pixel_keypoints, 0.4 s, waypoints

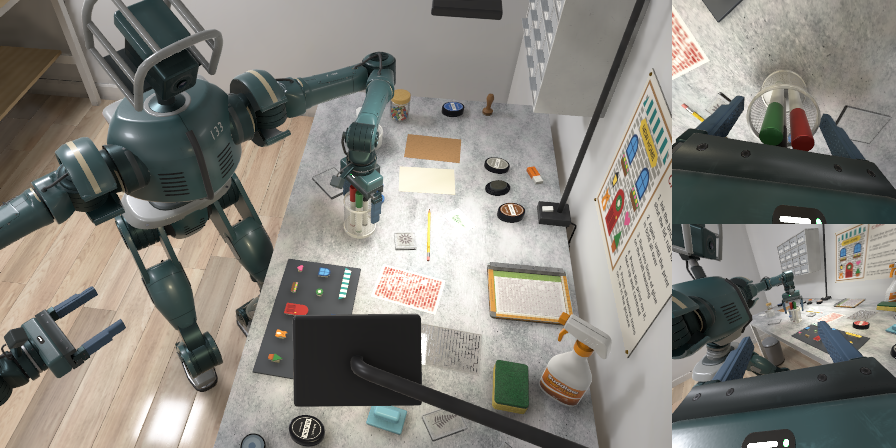R -415 154 1023, 72 -52 47, 70 52 -50, 90. L 61 -48 1417, 2 69 73, -57 -59 57, 105. Base. Camera 1086, -2 -68 -73

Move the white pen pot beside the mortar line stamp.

R204690500 L524415500510451498538490502 B500500500
